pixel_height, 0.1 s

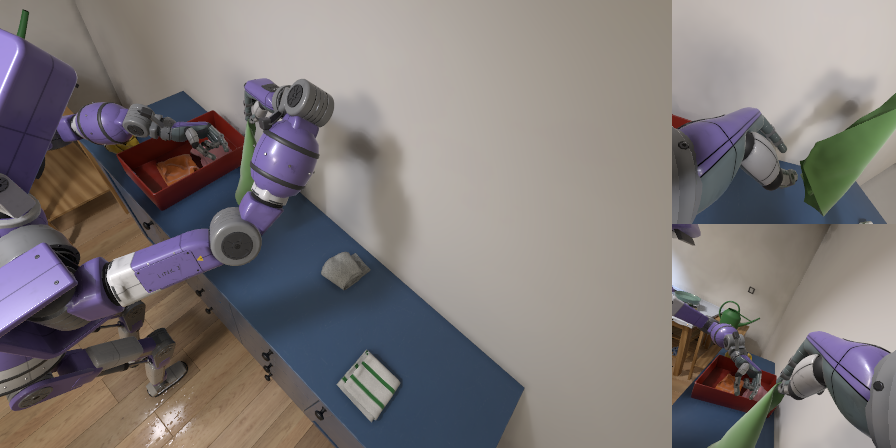R -112 539 615, -31 93 19, -54 -34 77, 0, tips 11 44 124, 17 51 125, 7 45 63, -10 43 56. L -225 749 694, 73 31 -61, -64 0 -77, 17, tips 15 -24 124, 15 -70 126, 6 -43 74, -10 -41 66. Base. Camera 1000, 14 83 53, 99 -16 0

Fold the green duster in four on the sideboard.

R249117461t506521491i503478489m500500500r500500500 Lt500500500i499500499m500500500r500500500 B500500500
